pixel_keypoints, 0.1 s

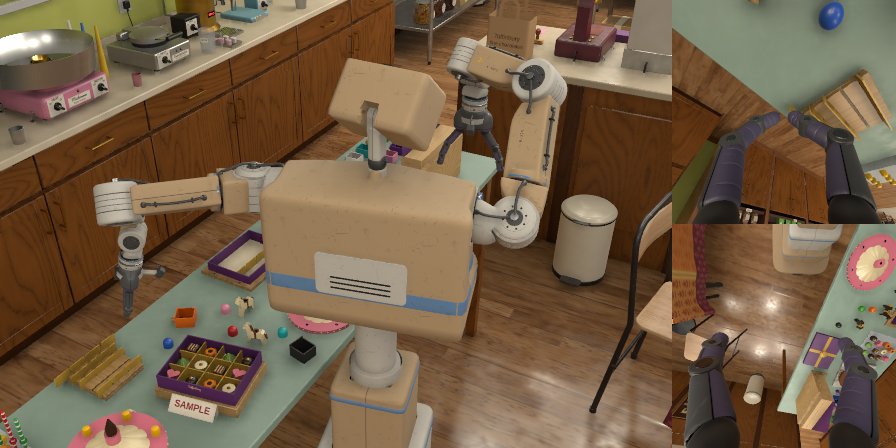R 333 -153 1823, 3 85 53, -95 -14 27, 126, tips 0 -74 146, 0 74 147. L -546 223 1911, -21 83 51, 28 56 -78, 8, tips 0 13 145, 0 -12 146. Base. Camera 1298, -3 -84 -54

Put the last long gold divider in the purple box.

R635341500661412500603402500 L278582487275644485272637480t500499500i500501500 B500500500
